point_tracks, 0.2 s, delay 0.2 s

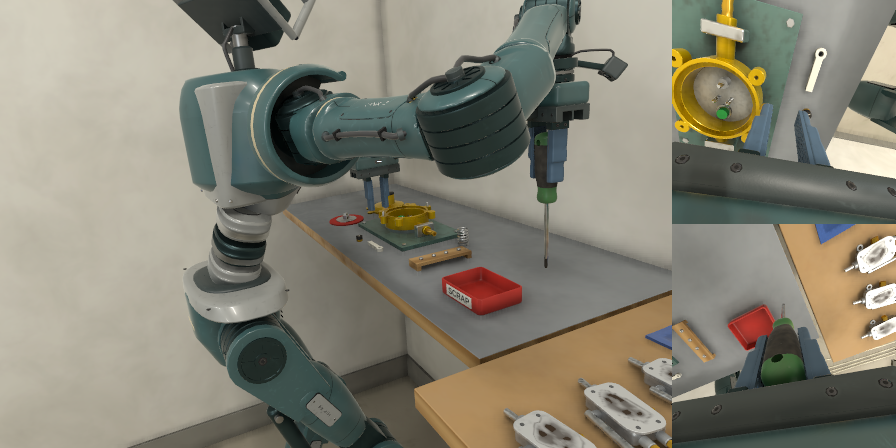R 302 -75 658, 10 96 27, 15 25 -96, 32. L 103 -49 1121, 12 95 28, -93 21 -32, 27. Base. Camera 380, -11 -95 -29
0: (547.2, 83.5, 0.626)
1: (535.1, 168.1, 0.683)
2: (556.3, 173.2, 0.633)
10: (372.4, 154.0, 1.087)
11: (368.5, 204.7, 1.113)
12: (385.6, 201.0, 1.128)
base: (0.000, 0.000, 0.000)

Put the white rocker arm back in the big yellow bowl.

0: (547.2, 82.9, 0.626)
1: (541.3, 169.0, 0.668)
2: (549.5, 170.9, 0.649)
10: (364.2, 180.5, 1.073)
11: (360.3, 231.3, 1.099)
12: (377.7, 227.2, 1.114)
